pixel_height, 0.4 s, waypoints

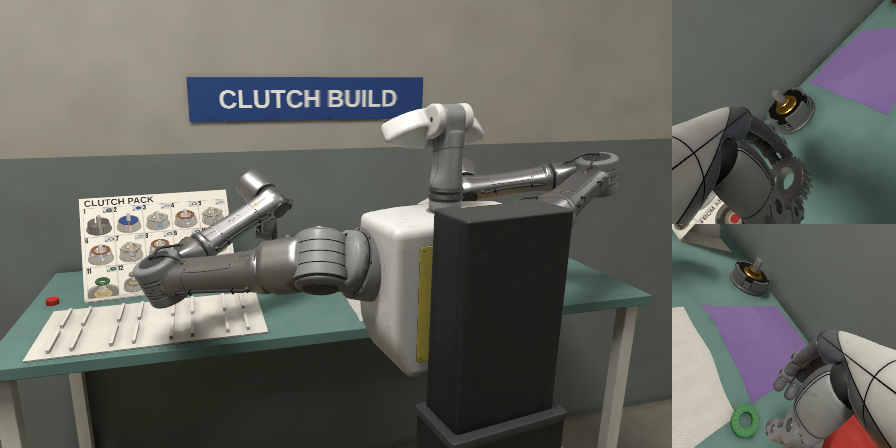R 269 435 1529, 0 100 0, -69 0 72, 30, tips 14 26 134, 25 72 135, 7 71 135, -11 43 70. L -196 441 1430, -2 100 3, -1 3 -100, 48, tips 13 -18 134, 26 -82 135, 7 -83 135, -11 -47 60. Base. Camera 564, 0 25 97, 100 0 0

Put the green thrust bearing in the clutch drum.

R423236130500501500485t501506500i500491500m500491500r500500501 L268248124500501500485t498466490i498517496m499517494r500500500 B500500500
